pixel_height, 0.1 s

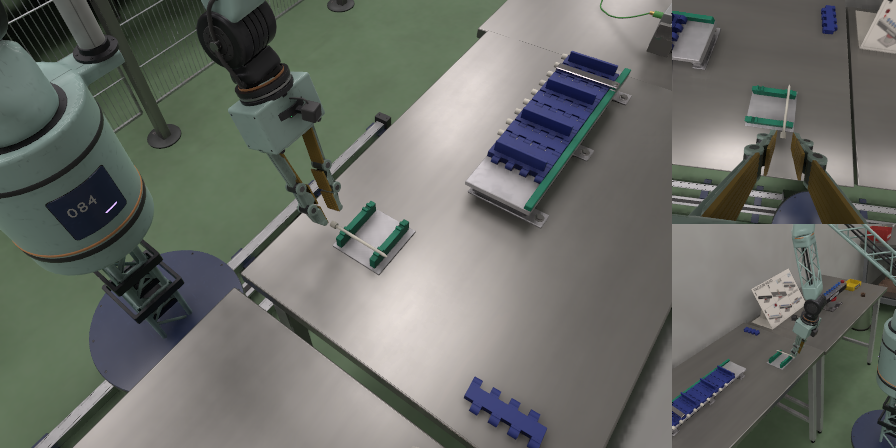R -81 700 565, 27 94 -22, -63 0 -77, 30. Camera 779, -7 80 60, 100 8 0

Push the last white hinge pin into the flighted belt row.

R323204080500500500500
